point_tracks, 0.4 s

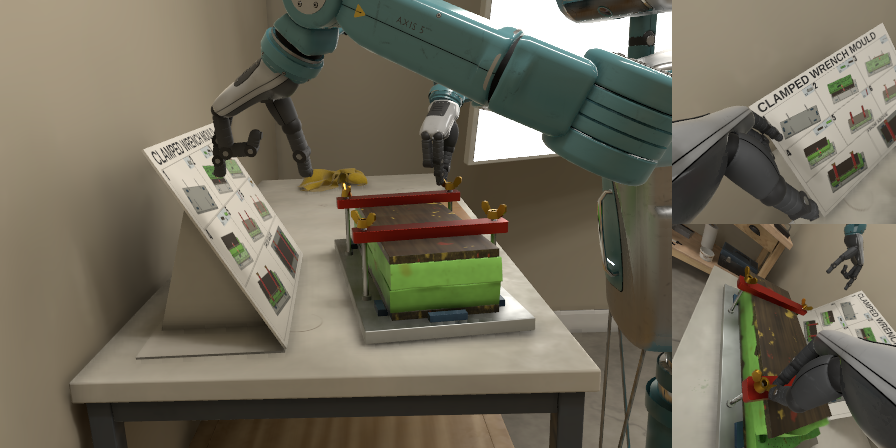R 189 -85 1084, 5 97 24, -57 23 -79, 0, tips 15 39 124, 16 52 126, 6 45 63. L -88 -67 704, 10 83 55, 98 1 -20, 62, tips 15 5 124, 15 -99 125, 6 -43 74. Base. Camera 1136, -5 -97 -24
0: (438.5, 108.7, 1.055)
1: (441.8, 175.2, 1.092)
2: (437.0, 177.0, 1.076)
3: (0.015, 0.039, 0.124)
4: (0.016, 0.052, 0.126)
5: (0.006, 0.045, 0.063)
10: (241.2, 66.2, 0.638)
11: (293.9, 165.7, 0.696)
12: (227.2, 166.0, 0.712)
13: (0.015, 0.005, 0.124)
14: (0.015, -0.099, 0.125)
15: (0.006, -0.043, 0.074)
base: (0.000, 0.000, 0.000)

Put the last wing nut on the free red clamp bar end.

0: (439.5, 109.3, 1.058)
1: (443.5, 175.6, 1.094)
2: (436.8, 177.3, 1.081)
3: (0.020, 0.058, 0.117)
4: (0.021, 0.034, 0.118)
5: (0.006, 0.044, 0.063)
10: (241.1, 66.4, 0.638)
11: (293.6, 165.8, 0.696)
12: (227.2, 166.1, 0.712)
13: (0.015, 0.005, 0.125)
15: (0.006, -0.044, 0.074)
